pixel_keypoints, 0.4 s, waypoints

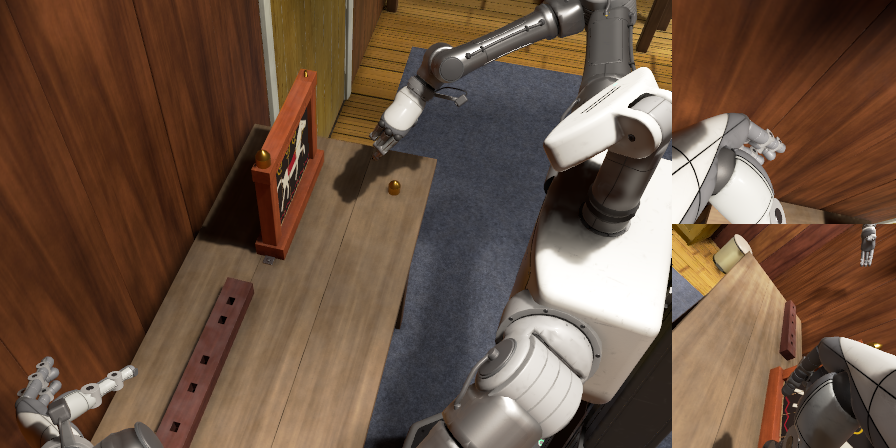R 109 -175 1575, -38 48 79, -51 61 -61, 34, tips 13 16 133, 16 85 135, 7 47 80, -11 44 71. L -326 191 897, 25 -43 87, 95 -8 -31, 104, tips 9 10 133, 25 -112 135, 7 -113 135, -11 -113 131. Base. Camera 1305, 0 -63 -78

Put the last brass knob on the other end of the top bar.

R596364558572395553565419551t500501500i500500500m500500500r500500500 L193810500t500500500i500500500m500500500 B500500500
